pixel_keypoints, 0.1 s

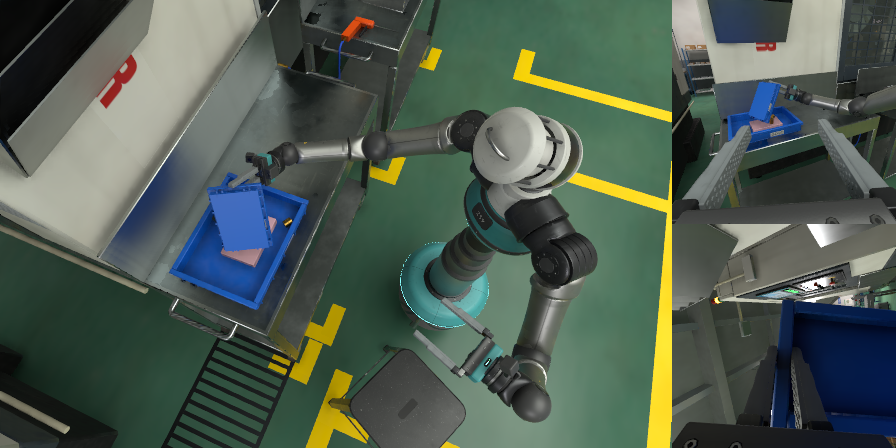R -263 -92 1033, -52 51 -68, 7 82 56, 15. L 203 199 831, -72 -60 36, 69 -69 23, 80. Camera 1983, -2 -40 -91

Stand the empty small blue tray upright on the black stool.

R426414462395447471397456466 L660691506625604506595657506
